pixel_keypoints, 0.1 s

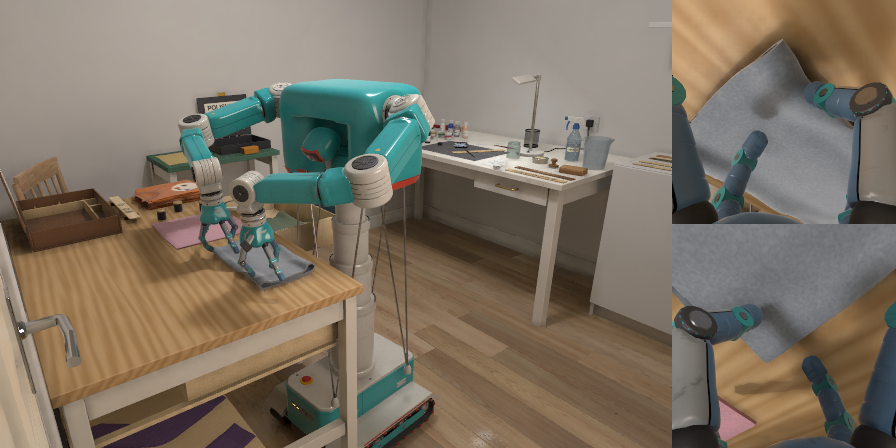R -325 57 1413, 8 91 40, -77 31 -56, 44, tips 0 -29 123, 95 0 110, 0 29 123, -96 0 109. L -185 111 1256, 9 91 41, -78 32 -54, 41, tips 0 28 123, 94 0 111, 0 -27 123, -94 0 111. Base. Camera 1383, -2 -94 -35

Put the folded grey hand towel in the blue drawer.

R377470500t500500500i502500499m500500501r500500500 L418500500414572499437556502t500501500i503500497m500498500r497500497
